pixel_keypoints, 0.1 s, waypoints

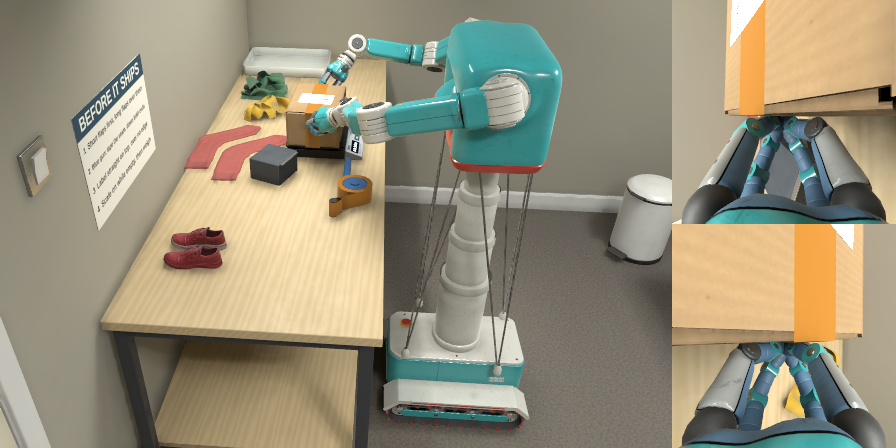R -51 -475 2243, -60 80 2, -70 -54 46, 0, tips 0 -6 122, 3 0 122, 0 6 123, -4 0 121. L -81 -323 2018, -60 6 80, 80 -3 60, 0, tips 0 5 123, 4 0 122, 0 -5 124, -5 0 122. Base. Camera 997, 1 -83 -56

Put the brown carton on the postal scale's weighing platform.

R505268499487310499483306499t500531471i461500454m500458452r538500457 L497343505480353506473352504t500467469i460500453m500541450r540500455 B500500499
